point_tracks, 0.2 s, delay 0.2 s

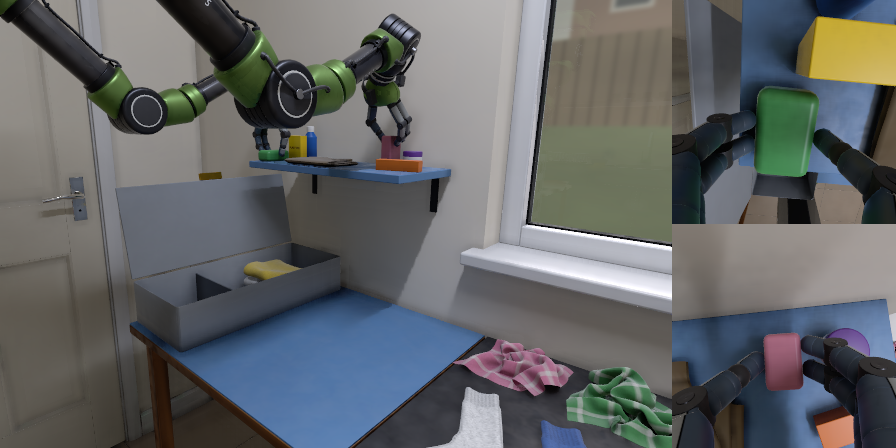R 134 -211 1022, 27 81 52, 73 18 -66, 29, tips 0 -24 146, 12 22 147, -12 22 147. L -174 -206 1168, 4 96 28, 75 16 -65, 48, tips 0 33 145, 12 -32 146, -12 -32 146. Base. Camera 467, 1 -98 -22
0: (379.3, 88.6, 0.960)
1: (382.0, 136.2, 1.039)
2: (398.4, 137.0, 1.006)
3: (0.000, -0.024, 0.146)
4: (0.012, 0.022, 0.147)
5: (-0.012, 0.022, 0.147)
10: (268.7, 104.5, 1.133)
11: (280.6, 149.7, 1.146)
12: (264.7, 148.6, 1.190)
13: (0.000, 0.033, 0.145)
14: (0.012, -0.032, 0.146)
15: (-0.012, -0.032, 0.146)
base: (0.000, 0.000, 0.000)

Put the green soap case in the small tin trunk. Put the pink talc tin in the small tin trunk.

0: (379.4, 88.6, 0.960)
1: (385.1, 136.4, 1.032)
2: (395.2, 136.9, 1.012)
3: (0.000, -0.007, 0.140)
4: (0.012, 0.009, 0.143)
5: (-0.012, 0.010, 0.143)
10: (268.7, 104.5, 1.133)
11: (278.4, 149.6, 1.151)
12: (266.7, 148.8, 1.184)
13: (0.000, 0.016, 0.140)
14: (0.012, -0.018, 0.144)
15: (-0.012, -0.019, 0.144)
